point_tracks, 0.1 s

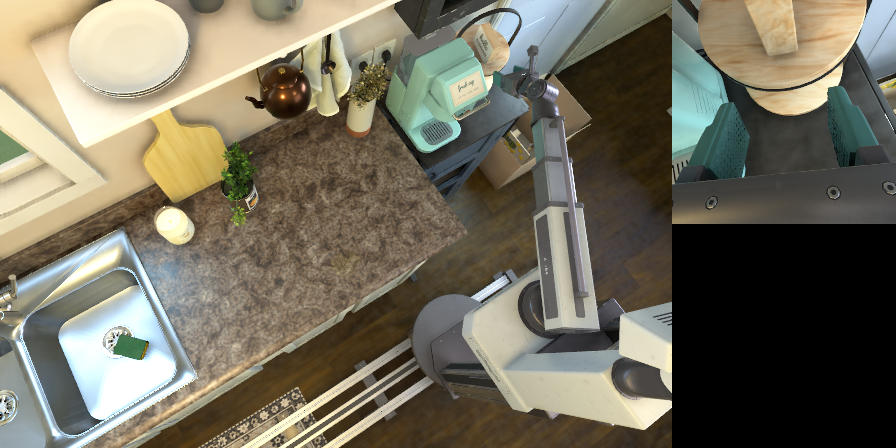R 564 -493 1446, -29 -56 77, 95 -29 14, 64. Base. Camera 2326, 4 -31 -95
0: (528.3, 85.5, 1.353)
1: (494.1, 77.0, 1.441)
2: (516.7, 70.8, 1.452)
base: (0.000, 0.000, 0.000)

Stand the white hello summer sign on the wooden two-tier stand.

done
